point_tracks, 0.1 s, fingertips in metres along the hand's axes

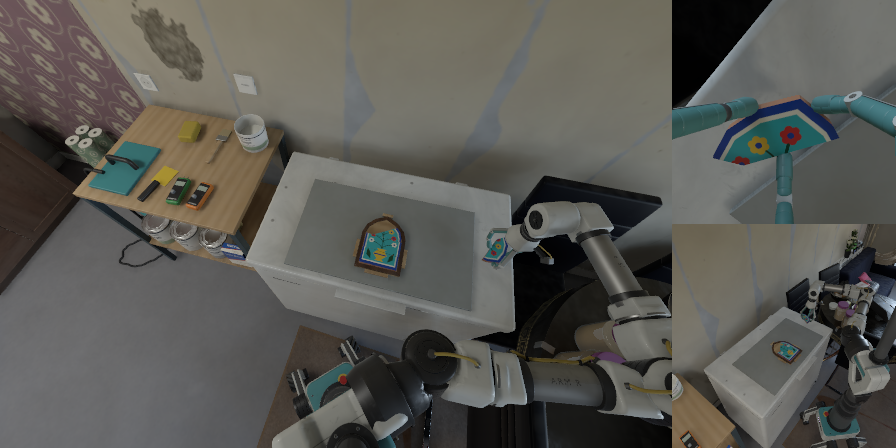R 541 102 930, 9 40 91, -100 3 9, 54, tips 0 -32 200, 29 17 200, -29 17 200. Base. Camera 932, -1 -47 -88
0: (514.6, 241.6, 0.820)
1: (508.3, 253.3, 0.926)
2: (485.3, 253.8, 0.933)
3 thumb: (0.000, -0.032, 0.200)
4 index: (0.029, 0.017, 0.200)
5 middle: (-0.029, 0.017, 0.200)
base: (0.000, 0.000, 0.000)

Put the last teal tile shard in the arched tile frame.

0: (496.1, 241.1, 0.806)
1: (493.6, 243.3, 0.915)
2: (476.0, 249.9, 0.923)
3 thumb: (0.000, -0.027, 0.199)
4 index: (0.024, 0.014, 0.199)
5 middle: (-0.022, 0.013, 0.198)
